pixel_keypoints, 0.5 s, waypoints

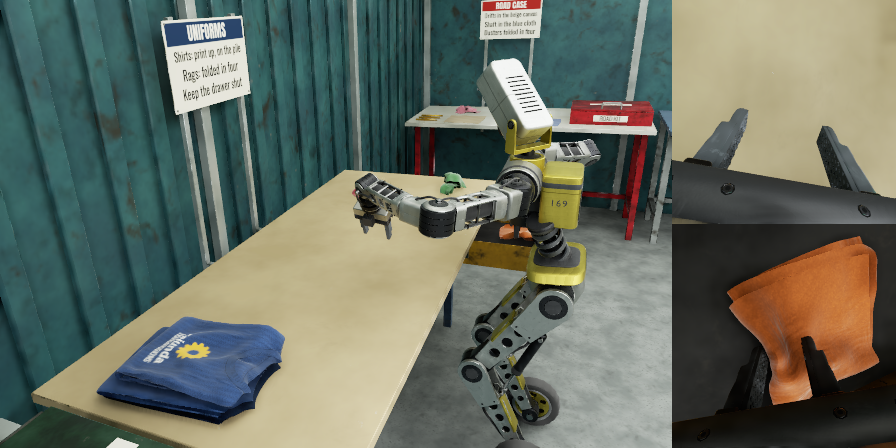R 775 33 2308, 17 76 62, 36 -64 68, 35. L 132 26 1715, 19 65 74, 88 22 -42, 69. Base. Camera 1620, -5 -93 -37

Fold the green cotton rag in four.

R680473501677517487679504498 L535473500553515500527506500 B500500500
